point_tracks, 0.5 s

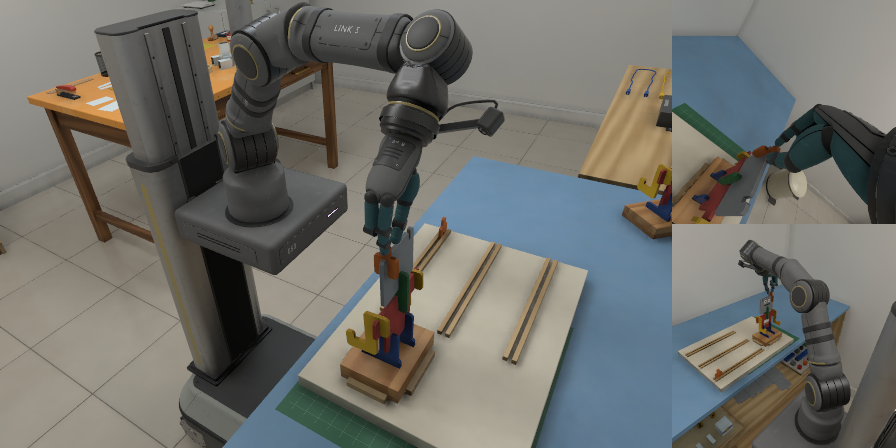R 60 19 540, 1 86 52, -58 42 -69, 7, tips 13 24 105, 14 50 106, 6 37 56. Base. Camera 586, -5 -82 -56
0: (393.7, 138.9, 0.478)
1: (393.7, 234.6, 0.549)
2: (381.8, 245.1, 0.531)
3: (0.013, 0.024, 0.105)
4: (0.014, 0.050, 0.106)
5: (0.006, 0.037, 0.056)
base: (0.000, 0.000, 0.000)

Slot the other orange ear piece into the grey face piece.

0: (412.4, 99.9, 0.521)
1: (409.9, 190.7, 0.598)
2: (401.4, 203.9, 0.570)
3: (0.013, 0.020, 0.105)
4: (0.013, 0.060, 0.106)
5: (0.006, 0.036, 0.062)
